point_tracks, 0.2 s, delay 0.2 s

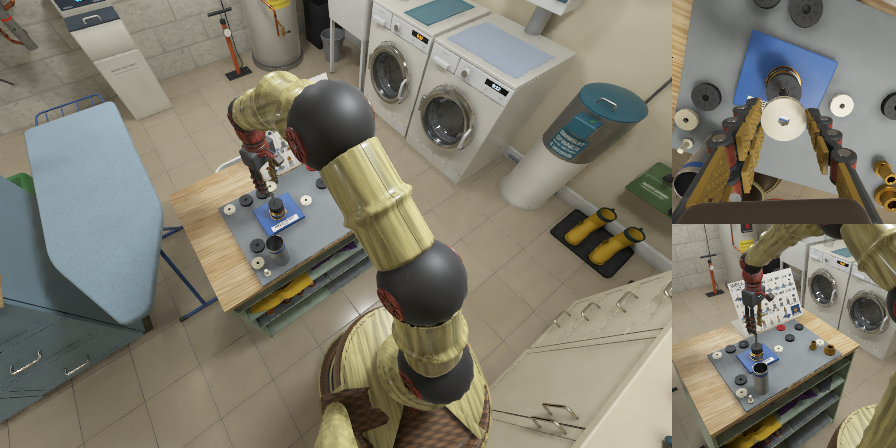R -224 -133 905, -1 49 87, 55 -73 41, 43. Camera 1732, 0 -49 -87
0: (259.6, 158.1, 0.800)
1: (261.7, 189.6, 0.892)
2: (273.9, 177.0, 0.918)

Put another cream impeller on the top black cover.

0: (260.0, 159.8, 0.808)
1: (263.0, 189.9, 0.901)
2: (273.3, 179.1, 0.924)
